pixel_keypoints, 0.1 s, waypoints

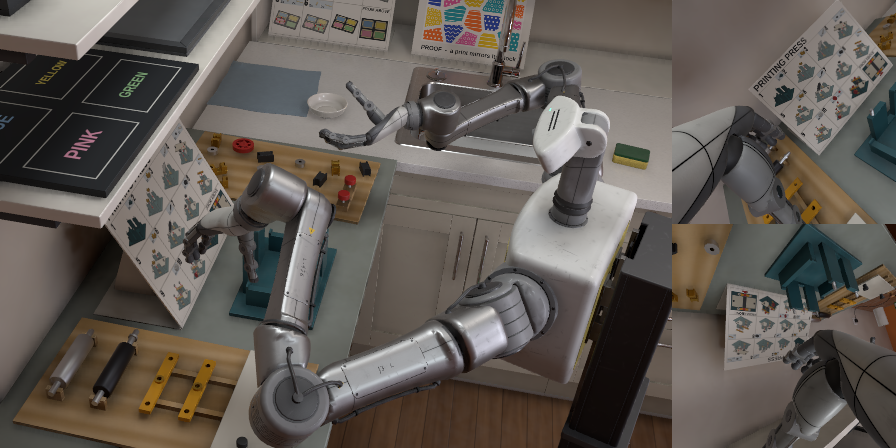R 5 -249 1868, -88 -47 -6, -46 88 -16, 104, tips 9 -10 133, 25 112 135, 6 113 135, -11 113 131. L -197 68 1527, -6 80 60, 88 33 -35, 104, tips 9 10 133, 25 -112 135, 6 -113 135, -11 -113 131. Base. Camera 1235, 6 -80 -60

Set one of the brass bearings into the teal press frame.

R545365495511294507485361499t500500500i500500500m500500500r500500500 L390475500 B500500500
